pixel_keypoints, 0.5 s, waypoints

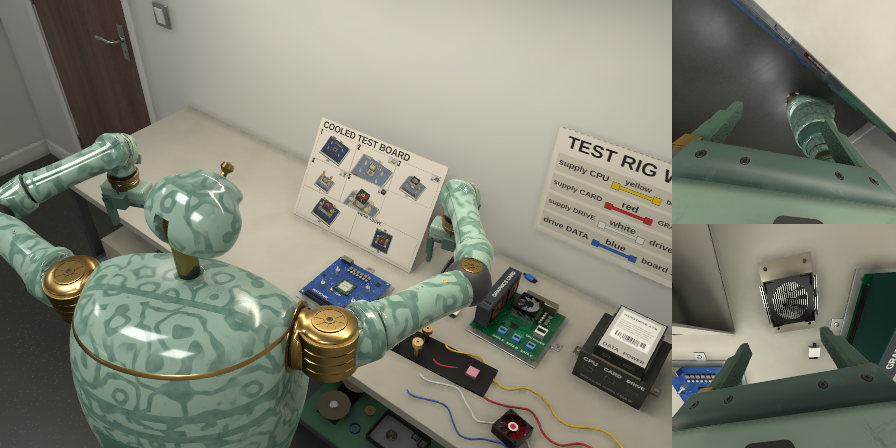R 287 99 1502, 0 77 64, 89 29 -35, 96. L -481 -1 1440, 1 77 64, 96 17 -22, 110. Base. Camera 1981, -2 -77 -64

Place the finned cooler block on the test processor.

R630496518603538519645560516 L290438500 B500500500
